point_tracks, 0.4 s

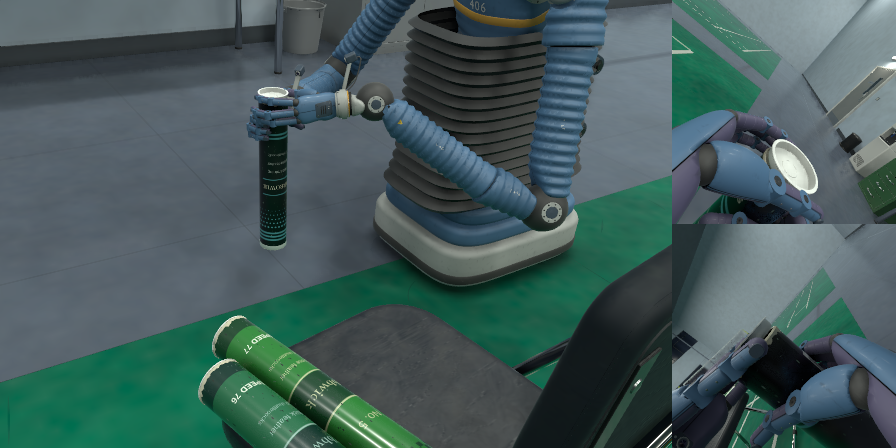R -120 -227 1529, 38 43 -82, -92 17 -34, 64, tips 10 4 144, 21 85 141, 6 81 142, -10 86 138. L -144 -292 1524, -82 -24 52, 57 -45 69, 77, tips 15 -3 147, 27 -84 145, 6 -106 142, -10 -106 137. Camera 1080, 7 -86 -50
0: (267.5, 109.3, 1.627)
1: (300.1, 122.1, 1.543)
2: (265.4, 126.4, 1.514)
3: (0.010, 0.004, 0.144)
4: (0.021, 0.085, 0.141)
5: (0.006, 0.081, 0.142)
6: (-0.010, 0.086, 0.138)
10: (314.4, 103.1, 1.461)
11: (285.5, 89.0, 1.557)
12: (258.7, 102.6, 1.491)
13: (0.015, -0.003, 0.147)
14: (0.027, -0.084, 0.145)
15: (0.006, -0.106, 0.142)
16: (-0.010, -0.106, 0.137)

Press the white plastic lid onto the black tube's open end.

0: (267.4, 109.1, 1.627)
1: (297.1, 122.4, 1.541)
2: (268.5, 125.9, 1.517)
3: (0.010, 0.012, 0.145)
4: (0.021, 0.075, 0.141)
5: (0.007, 0.080, 0.142)
6: (-0.009, 0.084, 0.137)
10: (314.4, 103.0, 1.461)
11: (285.9, 88.7, 1.558)
12: (258.2, 102.8, 1.489)
13: (0.015, 0.000, 0.143)
14: (0.026, -0.085, 0.144)
15: (0.006, -0.107, 0.142)
16: (-0.010, -0.107, 0.137)
